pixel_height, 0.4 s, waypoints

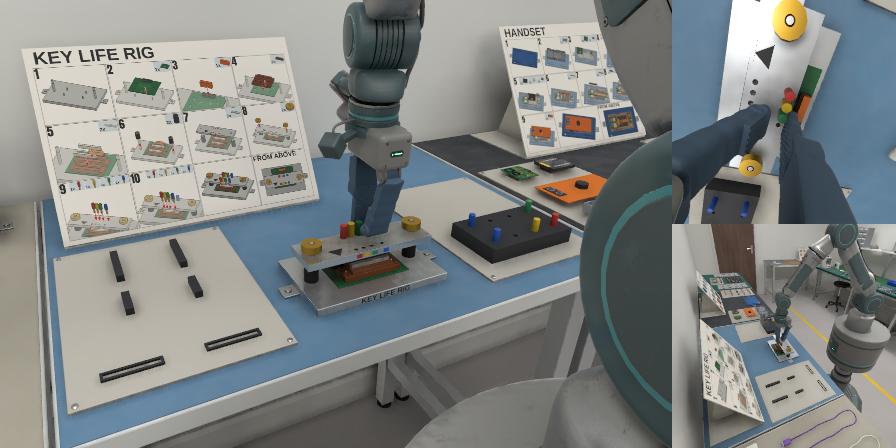R 47 331 658, -3 100 4, -46 -5 88, 17. Base. Camera 396, 1 45 89, 100 -2 0

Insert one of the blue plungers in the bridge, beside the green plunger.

R375198096500500500503 B500500500
